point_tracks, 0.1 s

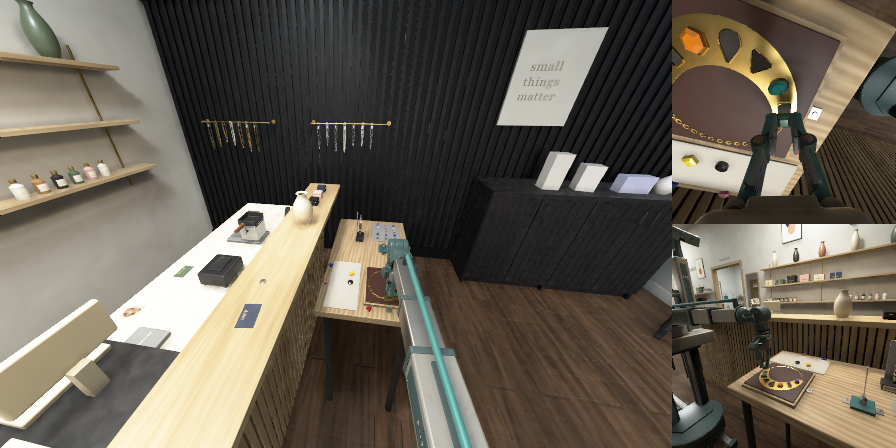R 236 291 976, -1 87 49, 20 48 -86, 16. Camera 795, 0 -87 -49
0: (393.0, 268.3, 0.918)
1: (387.6, 286.7, 0.991)
2: (391.0, 292.8, 0.960)

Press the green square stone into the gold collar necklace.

0: (393.1, 268.5, 0.918)
1: (388.5, 288.2, 0.984)
2: (390.4, 291.6, 0.967)
